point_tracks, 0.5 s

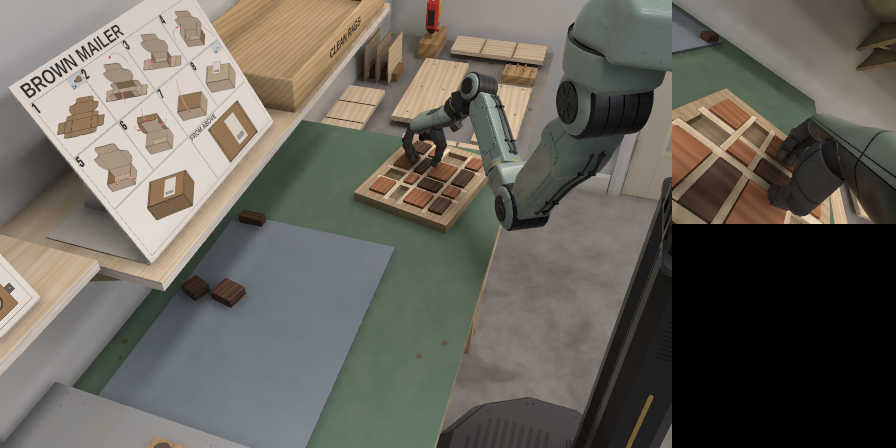R 237 -177 1766, 3 77 64, -85 -32 42, 39, tips 19 26 148, 31 84 150, 9 85 150, -13 50 70. Base. Camera 1050, -3 -77 -64
0: (425.5, 118.2, 1.690)
1: (433.0, 160.1, 1.754)
2: (413.2, 154.0, 1.779)
3: (0.019, 0.026, 0.148)
4: (0.031, 0.084, 0.150)
5: (0.009, 0.085, 0.150)
6: (-0.013, 0.050, 0.070)
base: (0.000, 0.000, 0.000)

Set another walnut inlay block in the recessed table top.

0: (409.6, 122.8, 1.647)
1: (422.4, 165.6, 1.711)
2: (392.9, 159.2, 1.737)
3: (0.019, 0.015, 0.149)
4: (0.031, 0.096, 0.150)
5: (0.009, 0.097, 0.150)
6: (-0.013, 0.049, 0.079)
